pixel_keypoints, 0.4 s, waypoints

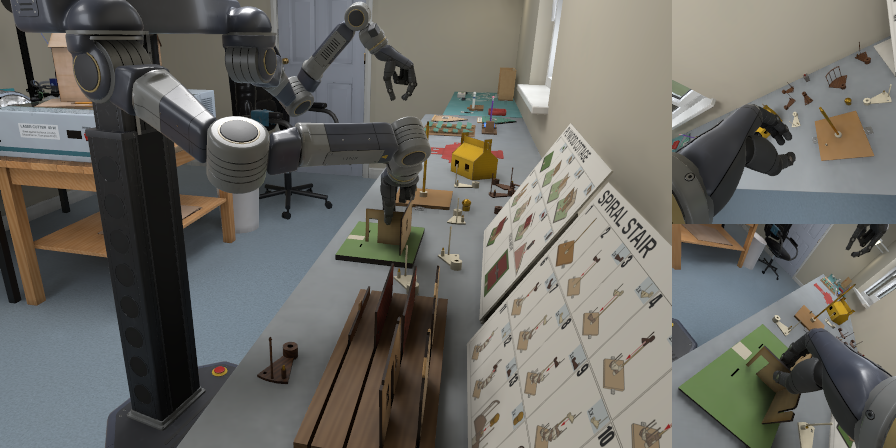R 113 -17 1090, -2 88 48, 4 -48 87, 2, tips 17 38 125, 19 56 125, 7 54 125, -10 40 58, -21 38 54. L 176 -359 1426, 1 94 33, -100 4 -7, 18, tips 15 -30 125, 23 -63 125, 6 -63 125, -10 -40 66, -21 -39 60. Base. Camera 438, 0 -94 -35

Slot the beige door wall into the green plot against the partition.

R554384487552470483552459493t498494499i504505500m500508499r500500505l500500504 L563240500553307500569307500t500500500i500500500m500500500r500500500l500500500 B500500500
